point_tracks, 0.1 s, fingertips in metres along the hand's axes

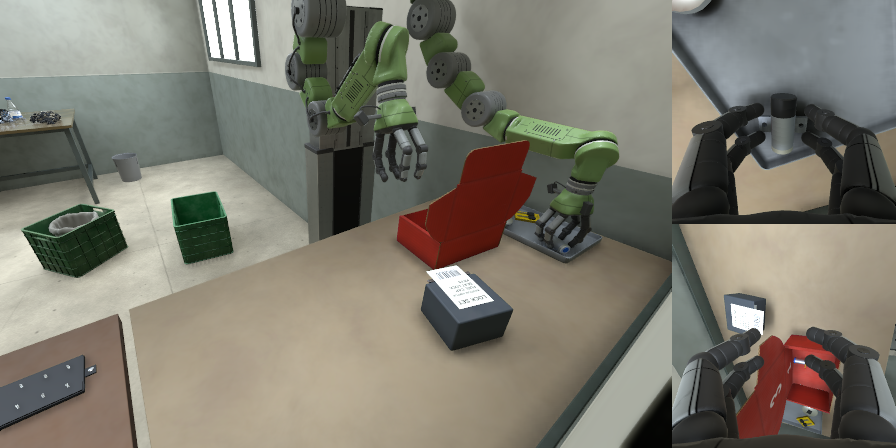R 139 -108 666, 15 97 20, -43 -12 90, 50, tips 19 -33 146, 18 33 146, -18 33 146, -18 -33 146. L 617 44 862, -1 87 50, 99 -5 10, 44, tips 19 30 147, 18 -30 147, -18 -30 147, -18 30 147. Base. Camera 488, 1 -87 -50
0: (393.1, 115.1, 0.642)
1: (409.7, 172.6, 0.635)
2: (389.8, 173.3, 0.698)
3 thumb: (0.019, -0.033, 0.146)
4 index: (0.018, 0.033, 0.146)
5 middle: (-0.018, 0.033, 0.146)
6 ring: (-0.018, -0.033, 0.146)
10: (573.0, 200.0, 0.802)
11: (566.7, 238.2, 0.865)
12: (545.3, 239.4, 0.859)
13 thumb: (0.019, 0.030, 0.147)
14 index: (0.018, -0.030, 0.147)
15 middle: (-0.018, -0.030, 0.147)
16 ring: (-0.018, 0.030, 0.147)
base: (0.000, 0.000, 0.000)

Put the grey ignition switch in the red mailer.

0: (393.1, 115.2, 0.641)
1: (409.8, 172.6, 0.634)
2: (389.7, 173.3, 0.698)
6 ring: (-0.018, -0.034, 0.146)
10: (572.9, 200.2, 0.802)
11: (566.7, 238.5, 0.865)
12: (545.4, 239.7, 0.859)
15 middle: (-0.018, -0.030, 0.146)
